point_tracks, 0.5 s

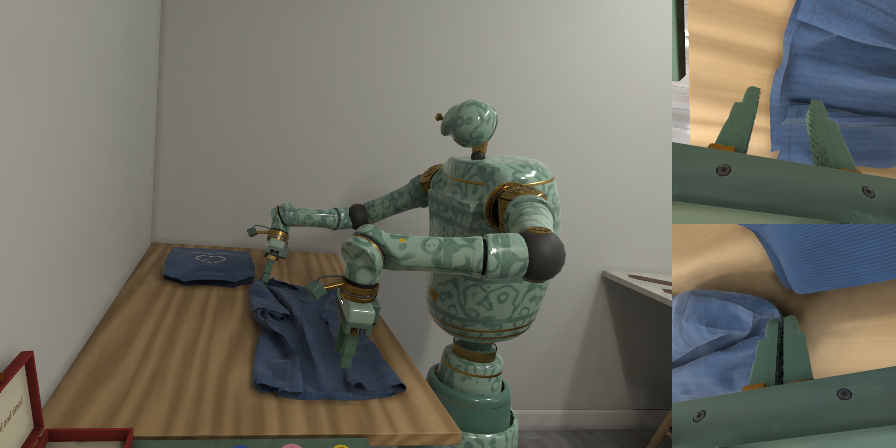R -219 170 1595, -26 94 -24, -21 18 96, 3. L 13 241 965, -20 93 29, -16 -33 93, 42. Base. Camera 1319, 11 -98 -19
0: (275.3, 241.3, 1.623)
1: (264.3, 277.8, 1.584)
2: (263.7, 278.4, 1.606)
10: (355.7, 295.0, 0.930)
11: (339.1, 343.5, 0.994)
12: (345.0, 362.1, 0.937)
base: (0.000, 0.000, 0.000)

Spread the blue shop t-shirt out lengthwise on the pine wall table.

0: (275.1, 243.0, 1.642)
1: (264.6, 277.6, 1.587)
2: (264.0, 279.3, 1.607)
10: (355.3, 295.4, 0.930)
11: (338.9, 343.8, 0.994)
12: (344.7, 362.5, 0.937)
